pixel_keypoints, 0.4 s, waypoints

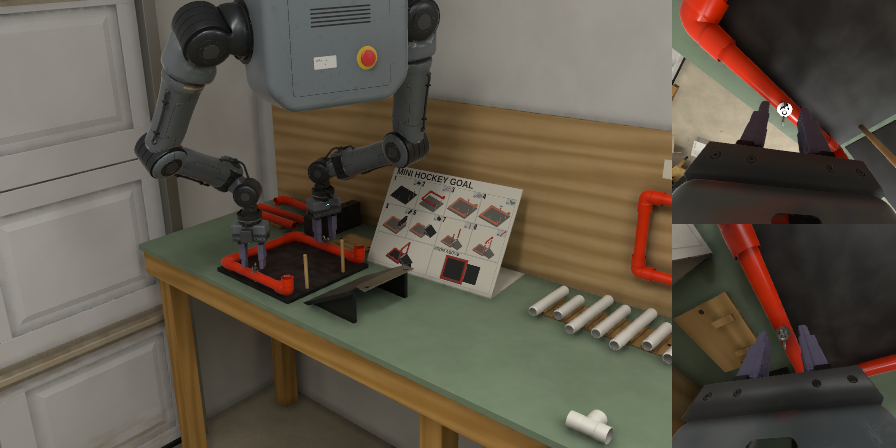R -33 36 2175, 4 93 36, -85 22 -48, 41. L -231 110 1999, 4 93 36, 98 3 -19, 41. Base. Camera 873, -4 -93 -36

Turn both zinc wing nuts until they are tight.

R487461500495512503482520497 L414497500427555503408558496 B500500500
